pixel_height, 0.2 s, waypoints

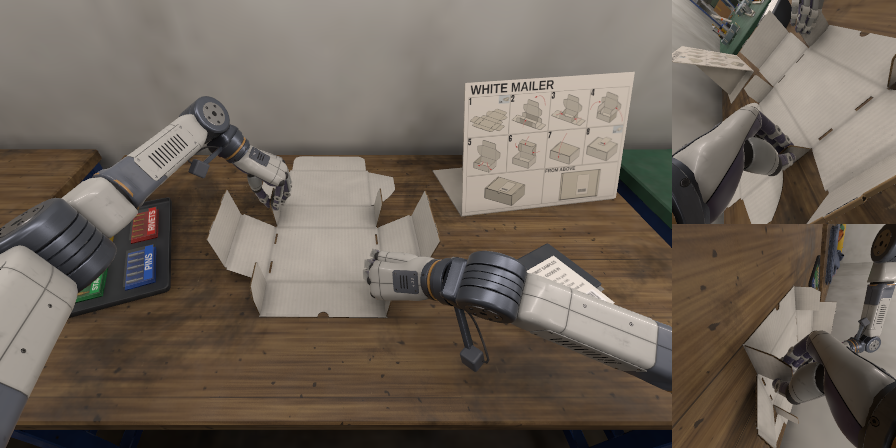R 93 493 356, 1 69 72, -100 6 -5, 6, tips 15 33 124, 21 54 126, 4 54 125, -12 55 122, -28 56 110. L -142 484 553, 0 99 10, -100 -1 10, 1, tips 15 -36 125, 21 -52 126, 4 -52 126, -12 -55 122, -28 -57 109. Base. Head 0 45. Camera 546, 0 71 71, 100 0 0

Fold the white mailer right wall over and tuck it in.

R385275053500500500494t500504500i500496500m500497500r500497500l500498500 L273202062500500500499t503477490i498514494m500505497r500507500l500507500 B500500500
